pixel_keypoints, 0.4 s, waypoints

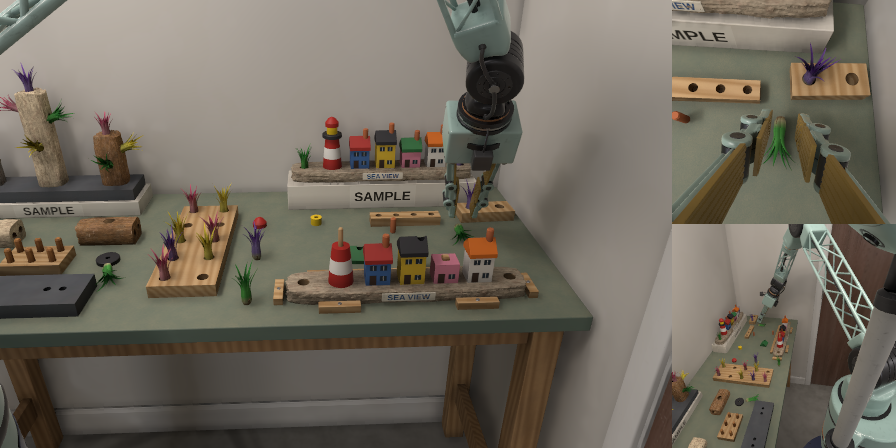R 258 -39 1093, 5 59 81, 100 1 -7, 31. Base. Camera 544, -1 -89 -46

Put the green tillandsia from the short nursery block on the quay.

R633438523610496518635496521 B500500500
